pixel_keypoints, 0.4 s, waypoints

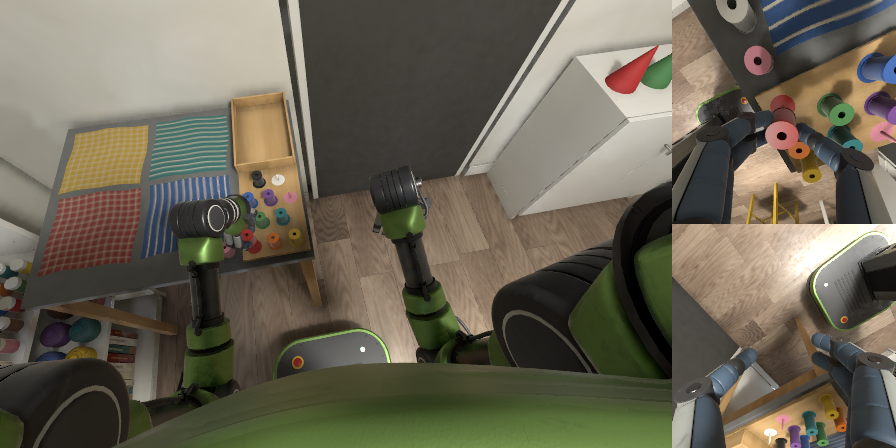R 127 -21 761, 0 44 90, -33 85 -41, 60, tips 0 -39 145, 12 38 146, -12 38 146. L -231 30 784, 0 44 90, 33 -85 42, 22, tips 0 20 145, 12 -19 146, -12 -19 147. Base. Camera 808, 0 -44 -90

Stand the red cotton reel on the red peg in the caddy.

R556448500552465502544508498t500499500i500501500m500501500 L399487511414512505410524513t500485494i500514495m500515495 B500500500
